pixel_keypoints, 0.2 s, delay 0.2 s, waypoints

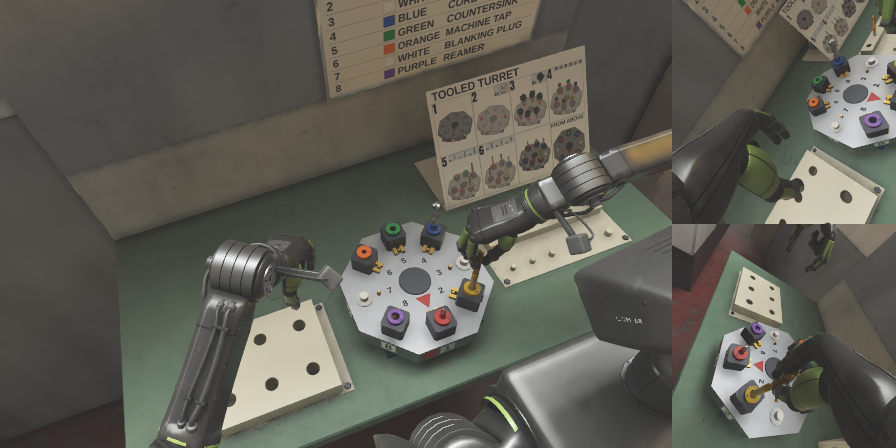R 259 64 837, 1 62 78, -100 -3 4, 4, tips 14 36 124, 24 55 126, 6 56 125, -10 41 59, -21 40 54. L -59 97 769, 10 62 78, -18 78 -60, 58, tips 15 -10 125, 24 -83 126, 6 -83 125, -10 -40 66, -21 -40 59. Base. Camera 929, -10 -62 -78

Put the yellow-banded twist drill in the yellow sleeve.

R658490503647553503636553502t500505499i500498499m500497499r501500500l501500500 L451522500458619498470555502t500500500i500499500m500499500r500500500l500500499 B500500500
